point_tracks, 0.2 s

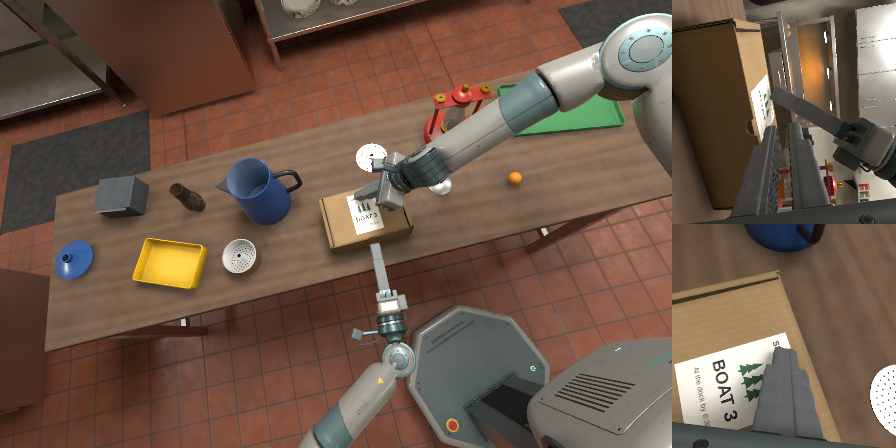R 66 -77 879, -49 17 86, 20 -94 29, 0. L 100 65 809, -15 -91 40, -12 -38 -92, 10. Base. Camera 911, -11 -32 -94
0: (386.2, 183.0, 0.776)
1: (358.3, 198.2, 0.876)
2: (359.5, 191.6, 0.881)
10: (384.5, 296.2, 0.761)
11: (374.6, 246.9, 0.795)
12: (374.7, 250.6, 0.822)
base: (0.000, 0.000, 0.000)

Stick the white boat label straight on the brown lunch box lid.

0: (388.5, 189.9, 0.771)
1: (360.2, 204.5, 0.871)
2: (361.4, 197.7, 0.877)
10: (387.9, 308.8, 0.741)
11: (377.5, 257.7, 0.774)
12: (377.6, 261.1, 0.802)
